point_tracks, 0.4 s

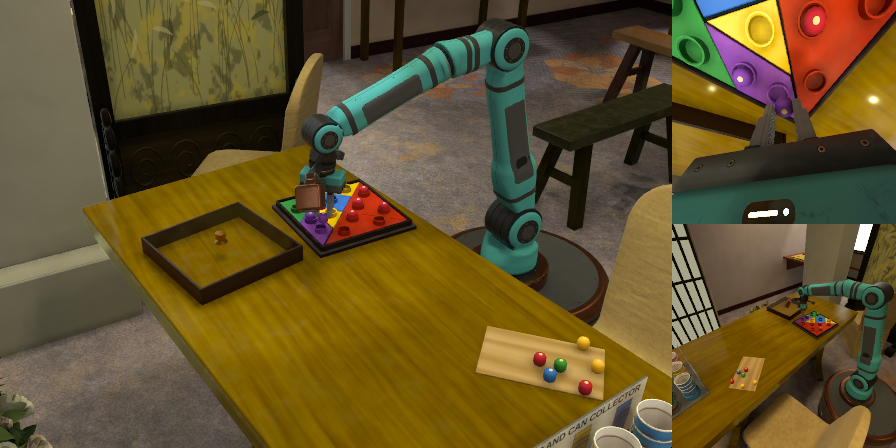R -33 -31 1917, 1 86 51, 96 14 -25, 25. Base. Camera 1041, 0 -86 -51
0: (321.5, 170.5, 1.857)
1: (314.3, 210.3, 1.923)
2: (330.4, 212.5, 1.912)
base: (0.000, 0.000, 0.000)

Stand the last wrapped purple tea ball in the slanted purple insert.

0: (318.8, 172.6, 1.869)
1: (311.8, 211.9, 1.936)
2: (327.2, 214.1, 1.925)
